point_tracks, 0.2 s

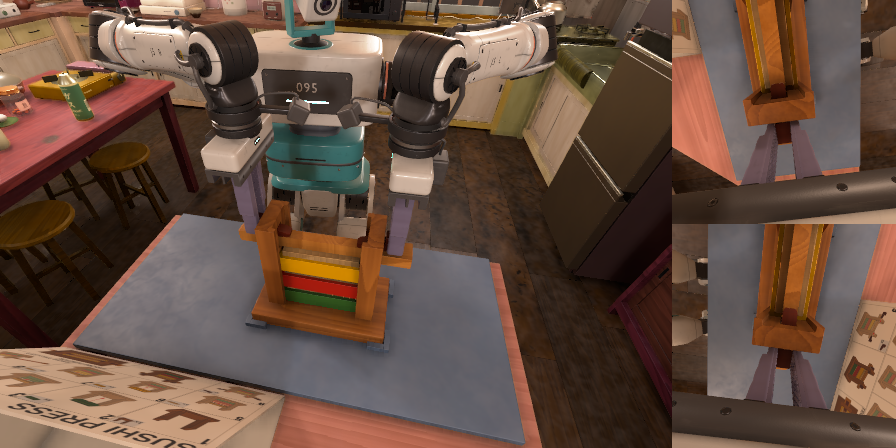R -134 -5 553, -2 74 67, -20 65 -73, 18. L 95 27 521, -1 75 66, 18 -65 74, 18. Base. Camera 582, 2 -75 -67
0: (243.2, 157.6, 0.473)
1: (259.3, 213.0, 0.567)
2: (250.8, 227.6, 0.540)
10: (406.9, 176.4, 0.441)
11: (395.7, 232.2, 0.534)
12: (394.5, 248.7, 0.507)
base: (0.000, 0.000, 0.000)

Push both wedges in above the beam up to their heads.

0: (247.3, 158.0, 0.473)
1: (264.1, 215.4, 0.563)
2: (258.0, 226.5, 0.542)
10: (399.1, 176.2, 0.443)
11: (387.3, 233.4, 0.533)
12: (385.9, 245.6, 0.513)
